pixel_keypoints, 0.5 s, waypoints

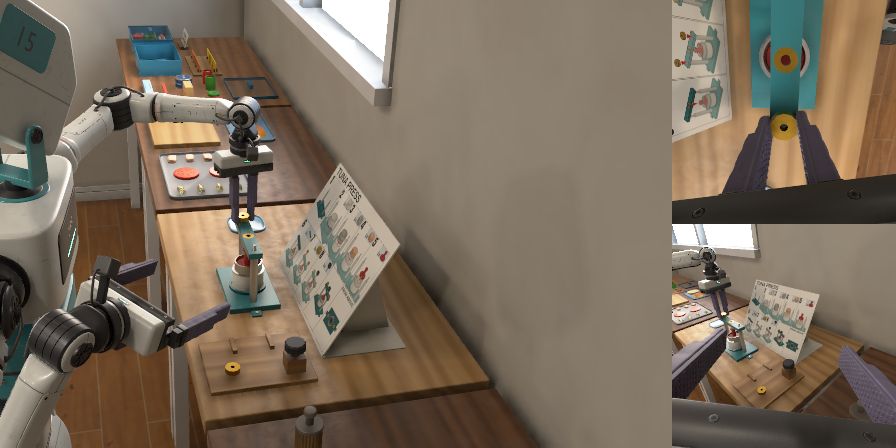R -227 98 1242, 42 -17 89, 84 45 -31, 128. L -221 -19 1969, -7 89 46, -89 15 -43, 28. Base. Camera 1926, 6 -89 -46

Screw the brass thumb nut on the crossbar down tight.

R298628500 L407418500403485508410488492 B500500500
